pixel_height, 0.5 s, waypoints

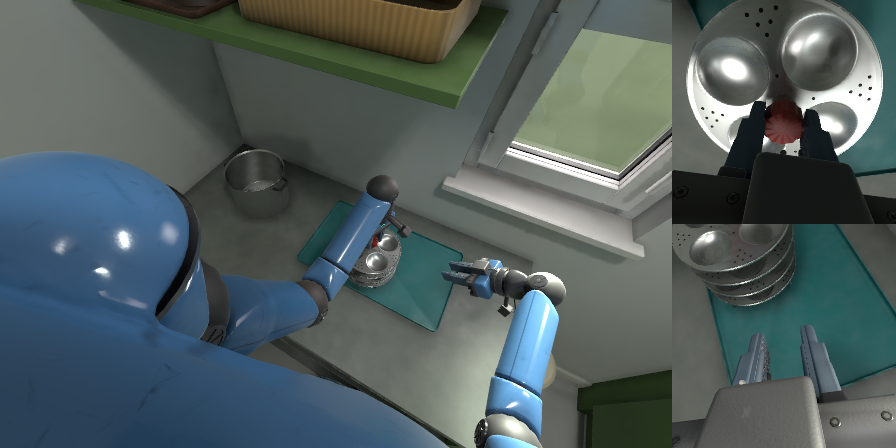R 323 723 359, -57 64 52, 68 0 74, 30. L 112 732 468, 0 100 -1, 80 1 60, 33. Base. Camera 901, 0 81 59, 100 0 0

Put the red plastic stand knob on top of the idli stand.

R450270177 L371241158500500500467 B500500500
